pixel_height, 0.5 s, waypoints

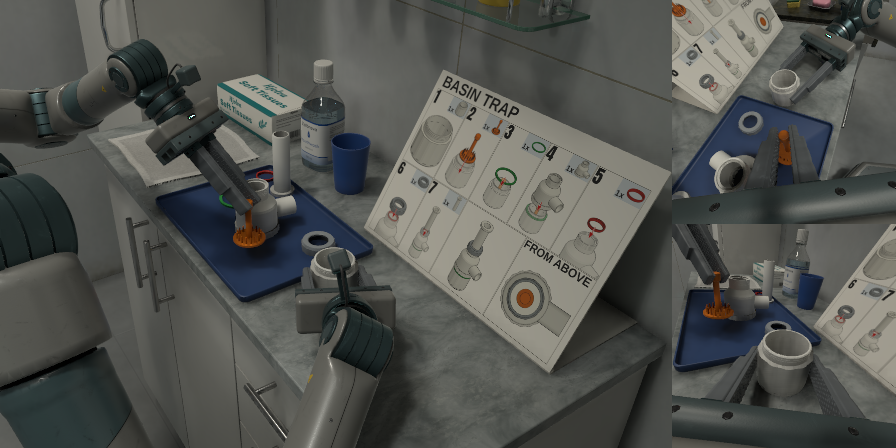R 9 630 831, -10 33 94, 99 0 10, 71. L -129 550 911, 63 71 -31, -44 0 -90, 15. Base. Camera 660, 1 54 84, 100 -2 0

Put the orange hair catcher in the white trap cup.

R333275029500500500490 L312197156500500499485 B500500500
